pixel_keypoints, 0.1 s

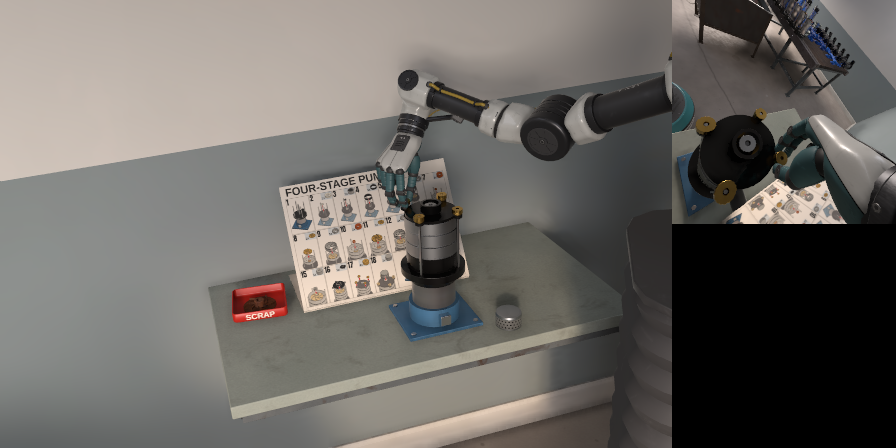R 148 -53 1489, 9 90 43, -61 39 -69, 15, tips 14 32 124, 24 61 126, 6 62 125, -10 40 65, -22 39 59. Base. Camera 880, -9 -90 -43

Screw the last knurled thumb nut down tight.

R565383500571459495564464505t503518494i498492497m500493496r500500497l501500497 B500500500
